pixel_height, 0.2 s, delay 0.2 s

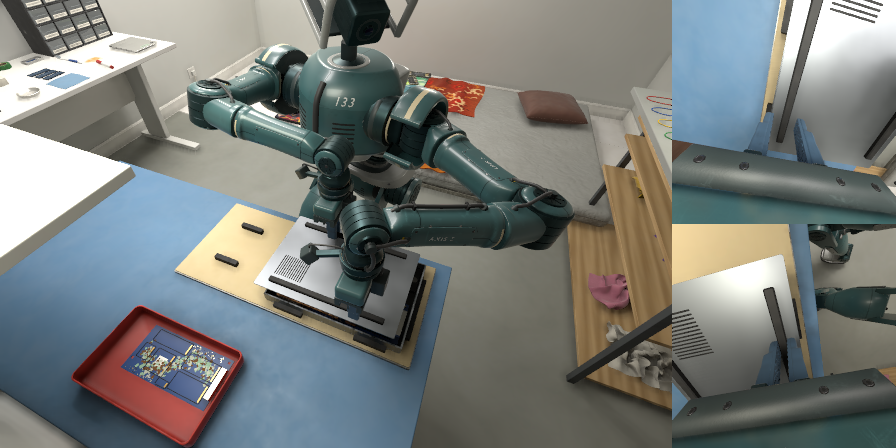R -2 567 511, -1 100 0, 39 0 92, 11. L 43 542 306, 1 100 -1, 39 1 92, 30. Base. Camera 637, 0 73 69, 100 0 0

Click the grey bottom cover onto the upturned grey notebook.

R341235064499500500489 L357303094 B500500500
